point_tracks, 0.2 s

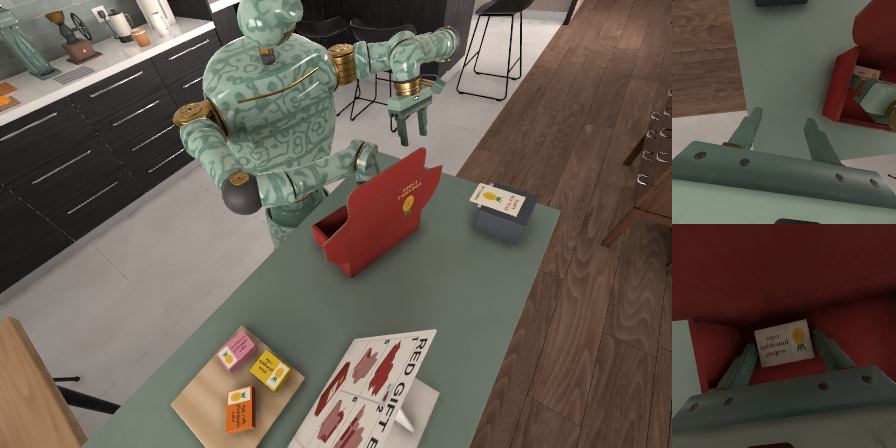R 140 9 825, 38 82 42, -79 52 -32, 78. L 216 -243 839, 26 77 59, -81 50 -30, 59. Base. Camera 674, -12 -64 -76
0: (372.1, 187.7, 0.774)
1: (399.5, 216.9, 0.841)
2: (372.8, 235.9, 0.810)
10: (407.7, 91.0, 0.769)
11: (402.2, 141.4, 0.828)
12: (423.2, 129.5, 0.851)
base: (0.000, 0.000, 0.000)

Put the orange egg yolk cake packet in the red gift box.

0: (371.9, 181.0, 0.757)
1: (400.0, 211.3, 0.823)
2: (372.7, 230.6, 0.792)
10: (407.6, 91.1, 0.769)
11: (402.2, 141.4, 0.828)
12: (423.2, 129.5, 0.851)
